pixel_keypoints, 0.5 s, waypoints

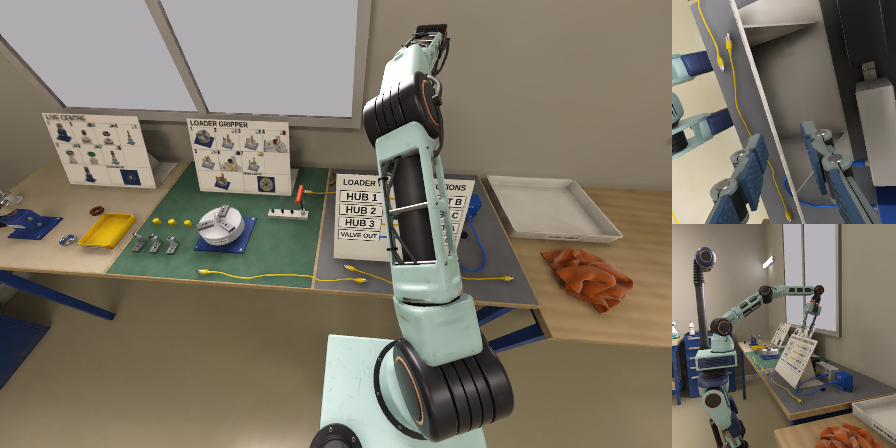R 212 -187 673, -2 85 53, 9 -52 85, 36. Base. Camera 1559, 0 -62 -79

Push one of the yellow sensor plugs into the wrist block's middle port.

R574352527570419508565413511 B500500500
